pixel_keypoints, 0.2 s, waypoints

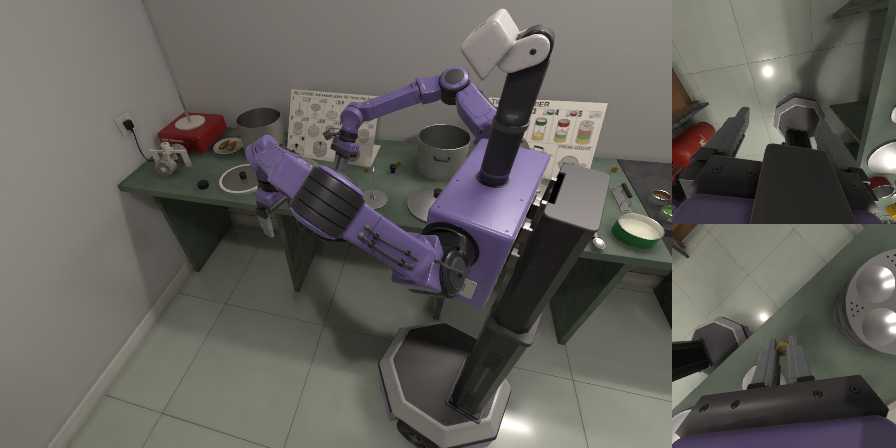R 7 -194 1248, -26 86 43, -66 -49 57, 16. L -150 -9 922, 6 72 69, 58 -59 56, 94. Base. Camera 871, -6 -72 -69

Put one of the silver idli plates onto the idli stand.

R510375500503423504499419496 L437442500458476500431512500 B500500322
